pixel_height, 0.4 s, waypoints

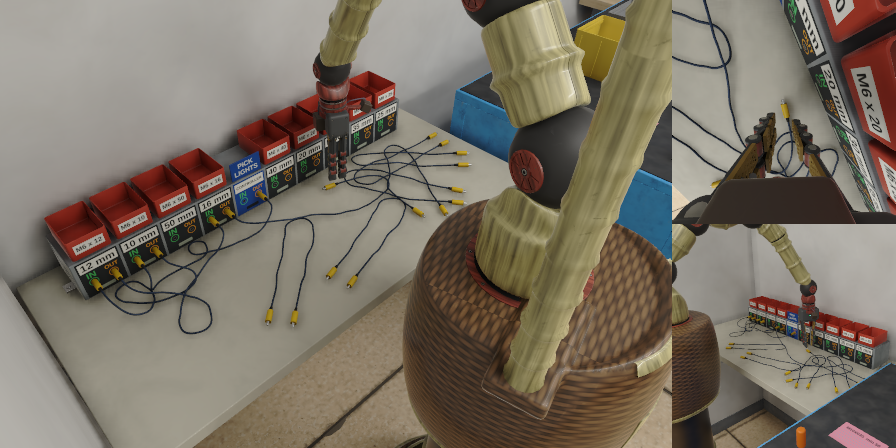R -16 817 1104, 0 100 0, -31 0 95, 26. Base. Camera 883, -1 68 74, 100 2 0

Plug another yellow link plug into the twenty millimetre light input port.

R333180019500478501474 B500500500
